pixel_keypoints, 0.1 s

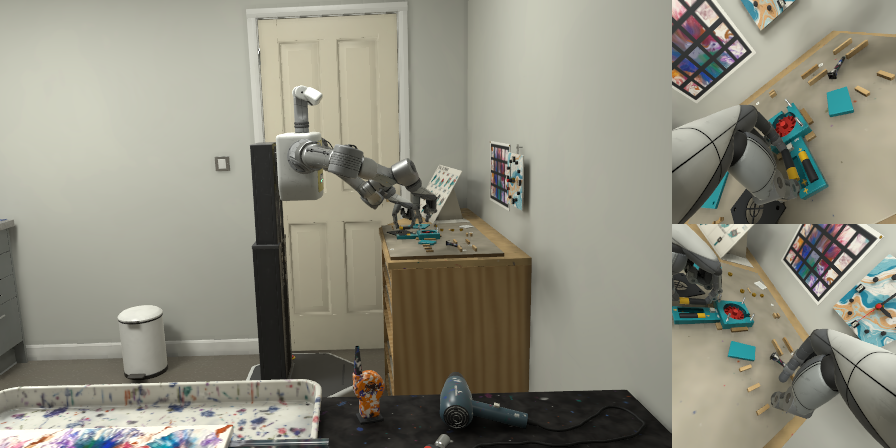R 348 -19 2267, 4 98 18, 83 -13 54, 7, tips 16 34 134, 17 68 135, 7 47 80, -11 44 71. L 305 7 2537, 4 98 19, -100 4 1, 29, tips 13 -19 134, 16 -80 135, 7 -48 68, -11 -47 60. Base. Camera 1437, -4 -98 -18

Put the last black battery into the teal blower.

R586447500t500501500i500500500m500500500r500500500 L567465501564505501571504501t501486498i501514498m500500500r500500500 B500500500
